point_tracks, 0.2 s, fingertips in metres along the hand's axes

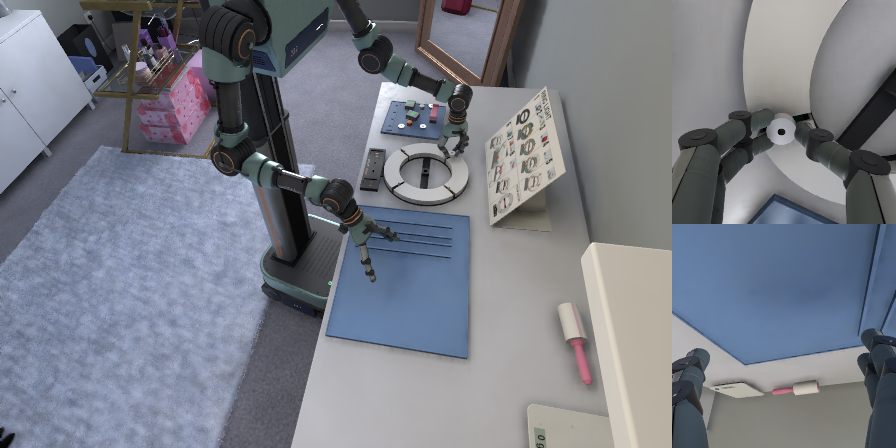R 132 92 1189, 56 70 45, 46 -71 54, 126, tips 0 -75 146, 12 74 147, -12 74 147. L 432 -269 1573, 8 63 77, -97 24 -9, 16, tips 0 17 145, 12 -16 146, -12 -16 146. Base. Camera 1121, -8 -63 -77
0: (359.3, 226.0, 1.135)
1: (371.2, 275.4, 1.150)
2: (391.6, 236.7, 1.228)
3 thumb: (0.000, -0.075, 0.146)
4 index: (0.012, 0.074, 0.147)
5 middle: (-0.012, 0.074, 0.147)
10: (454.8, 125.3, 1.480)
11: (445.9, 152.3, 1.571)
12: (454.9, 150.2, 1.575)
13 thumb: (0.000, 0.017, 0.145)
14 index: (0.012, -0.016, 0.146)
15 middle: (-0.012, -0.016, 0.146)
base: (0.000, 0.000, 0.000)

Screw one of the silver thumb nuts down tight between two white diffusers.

0: (359.5, 226.1, 1.135)
1: (371.4, 275.6, 1.150)
2: (391.8, 236.8, 1.228)
10: (455.0, 125.3, 1.480)
11: (447.8, 151.0, 1.575)
12: (453.5, 151.6, 1.570)
13 thumb: (0.000, 0.005, 0.141)
14 index: (0.012, -0.008, 0.143)
15 middle: (-0.012, -0.007, 0.143)
